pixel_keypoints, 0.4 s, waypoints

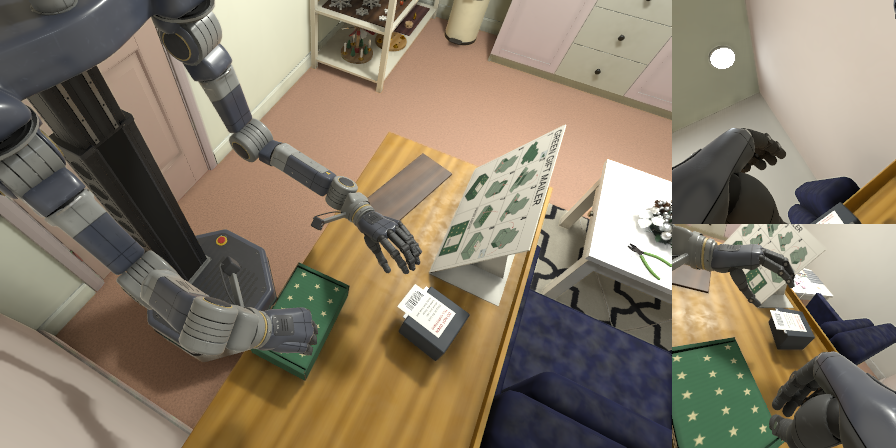R -85 210 755, -6 45 89, 98 -13 13, 4, tips 15 37 124, 21 56 125, 4 57 125, -12 57 122, -28 59 109. L 134 97 856, 48 88 3, -30 13 94, 83, tips 15 2 125, 21 -96 125, 4 -96 126, -12 -97 121, -27 -97 106. Base. Camera 933, 3 -54 -84

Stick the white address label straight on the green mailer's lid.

R454649556450669548465666549t500500500i500499500m500500500r500500500l500500500 L531509544546577545566576542t500500500i501500500m499500500r499499500l500500500 B500500500
